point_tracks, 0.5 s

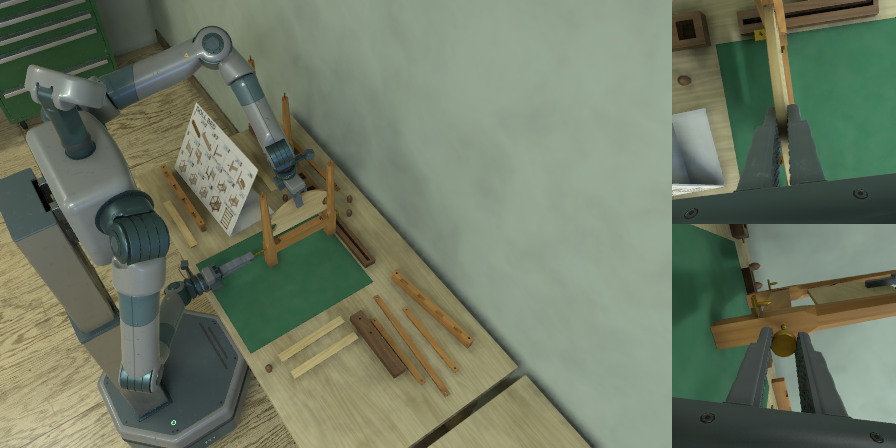R -289 113 1898, 83 -44 35, 20 -36 -91, 25. L -124 -72 1835, 14 50 85, 56 67 -49, 9. Base. Camera 2448, 2 -60 -80
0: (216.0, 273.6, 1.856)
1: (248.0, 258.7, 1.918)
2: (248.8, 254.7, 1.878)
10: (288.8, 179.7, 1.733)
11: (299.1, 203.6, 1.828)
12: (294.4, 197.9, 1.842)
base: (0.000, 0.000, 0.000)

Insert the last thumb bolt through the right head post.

0: (220.2, 271.3, 1.861)
1: (252.2, 255.4, 1.912)
2: (252.6, 253.6, 1.894)
10: (288.7, 180.1, 1.734)
11: (298.3, 203.2, 1.832)
12: (295.0, 199.2, 1.842)
